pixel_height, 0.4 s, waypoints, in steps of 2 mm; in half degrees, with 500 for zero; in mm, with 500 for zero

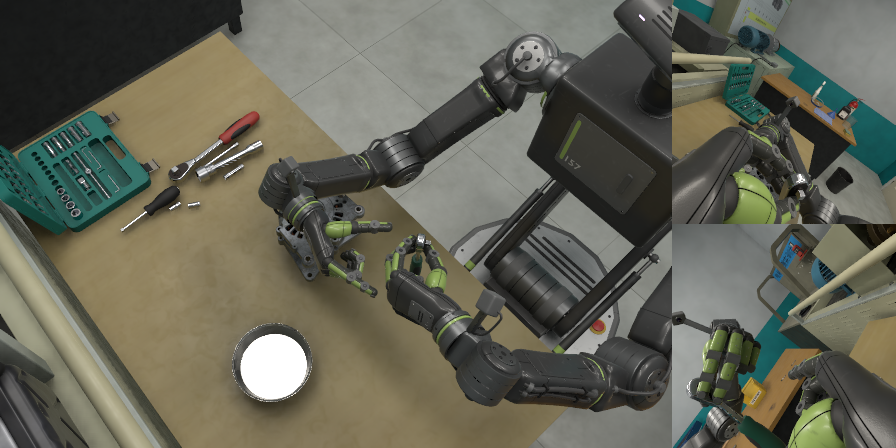R 60 940 442, 97 0 -24, -23 1 -97, 72, tips 15 -12 123, 15 106 124, 6 44 75, -10 40 66, -21 39 60. L 117 865 424, 16 35 92, 98 1 -18, 7, tips 14 -35 124, 24 -58 125, 6 -57 125, -10 -43 56, -22 -42 51. Camera 1968, -1 88 47, 100 1 0

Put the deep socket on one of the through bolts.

R372253513502501504495t500508501i500492501m500500500l500500500 L418247551500500500493t501481493i498510496m500512494r500500500l500500500
